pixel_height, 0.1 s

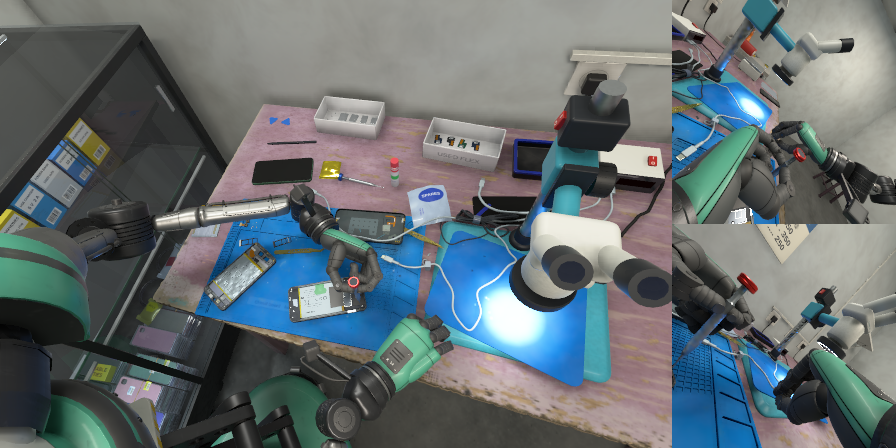R 61 645 171, 49 79 37, 56 -61 56, 0, tips 13 40 123, 21 49 125, 4 50 125, -12 51 122, -28 53 109. L -56 600 220, -1 15 -99, -100 -2 1, 0, tips 18 -38 105, 19 -54 107, 7 -45 63, -10 -43 56, -22 -41 51. Camera 694, -13 84 52, 99 15 0

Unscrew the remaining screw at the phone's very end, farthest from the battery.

R426328049500500500501t502503500i501502500m500500500r500500500l500501500 L354296094500518500500t502486492i503515490m500500500r500500500l501500501
